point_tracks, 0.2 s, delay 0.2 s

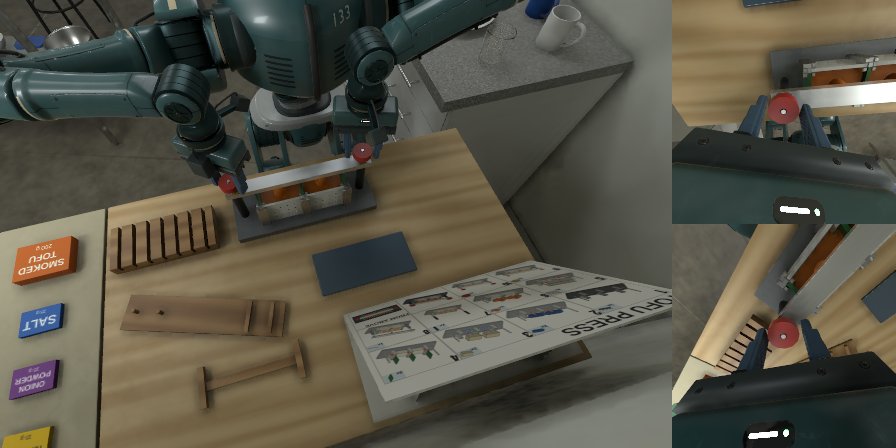R -206 -79 628, 1 46 89, 93 32 -17, 46. L 53 -147 659, 2 46 89, -100 -3 4, 46. Base. Camera 669, -1 -45 -89
0: (205.9, 139.0, 0.521)
1: (213.2, 176.7, 0.633)
2: (243.5, 186.9, 0.622)
10: (364.7, 103.6, 0.552)
11: (344.9, 149.8, 0.660)
12: (377.7, 150.6, 0.657)
base: (0.000, 0.000, 0.000)

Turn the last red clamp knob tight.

0: (205.8, 138.4, 0.521)
1: (212.1, 189.4, 0.619)
2: (243.7, 173.7, 0.636)
10: (364.6, 103.7, 0.552)
11: (351.3, 160.5, 0.648)
12: (370.8, 140.0, 0.671)
